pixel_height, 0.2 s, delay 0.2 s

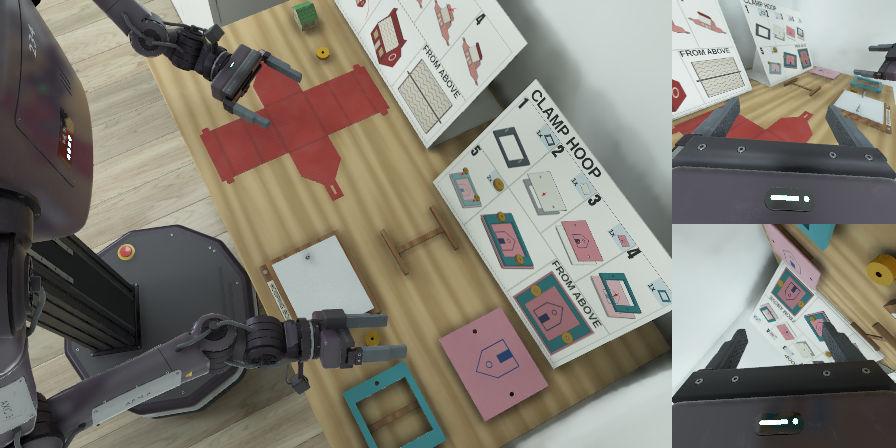R 110 1010 183, 98 18 9, -20 76 62, 95. L -84 1021 638, 87 8 -48, -48 -3 -88, 110. Base. Camera 1134, 2 94 35, 100 -2 0

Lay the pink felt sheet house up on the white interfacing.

R413336106444498499500 L279098113500500500500
